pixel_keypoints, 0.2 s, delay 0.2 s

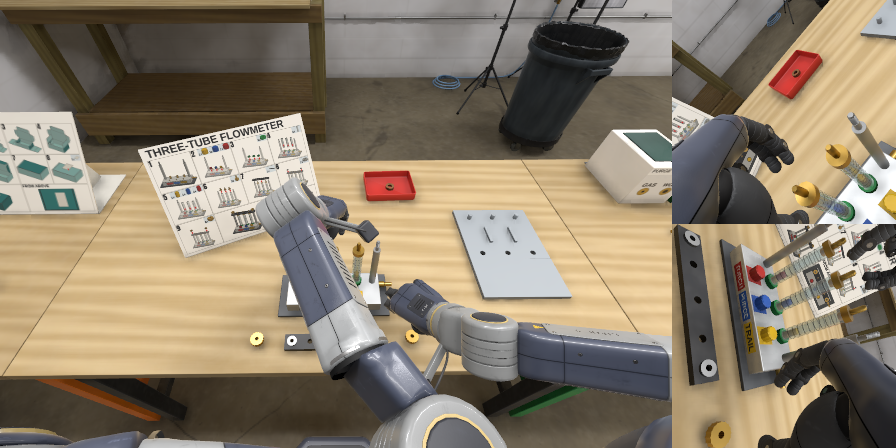R 150 189 616, 22 42 88, -71 -55 44, 47, tips 15 16 124, 24 78 126, 6 79 125, -10 40 66, -21 39 59. L -6 32 624, 2 63 78, -33 74 -59, 45, tips 15 -17 124, 24 -76 125, 6 -77 125, -10 -40 62, -21 -39 56. Base. Head 0 49. Camera 699, 0 -66 -75

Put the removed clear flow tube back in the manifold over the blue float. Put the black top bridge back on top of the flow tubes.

R575615525582663509561627512t500501500i500500500m500497500r500500501l500500501 L479490394479577398488532415t500501500i500499500m500500500r500500503l500500502 B500500500
